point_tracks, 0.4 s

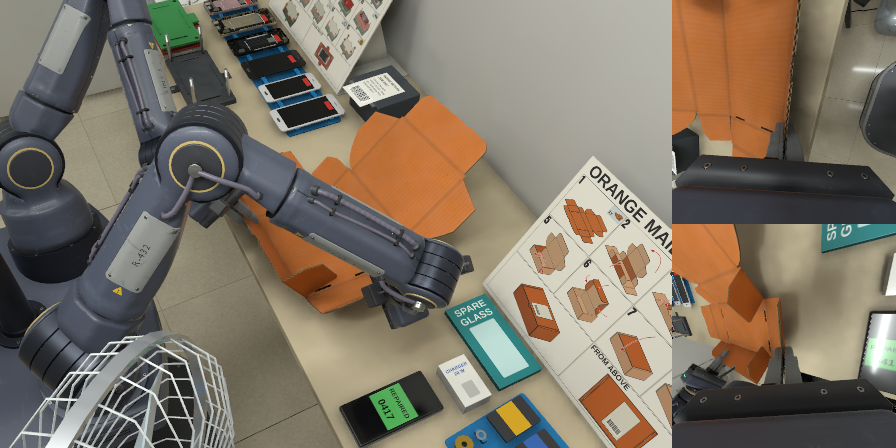R 60 109 1030, -26 21 94, 37 92 -10, 3. L -160 -8 1226, 50 45 74, -74 67 9, 3. Base. Camera 977, 3 -65 -76
0: (400.6, 283.1, 0.917)
1: (370.8, 285.9, 1.031)
2: (376.3, 299.4, 1.029)
10: (207.1, 186.9, 1.137)
11: (244.2, 222.5, 1.227)
12: (253.1, 214.4, 1.225)
base: (0.000, 0.000, 0.000)

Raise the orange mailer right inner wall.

0: (396.9, 274.7, 0.920)
1: (369.9, 283.9, 1.034)
2: (375.0, 295.8, 1.031)
10: (208.1, 190.0, 1.136)
11: (244.6, 224.1, 1.228)
12: (252.5, 217.1, 1.226)
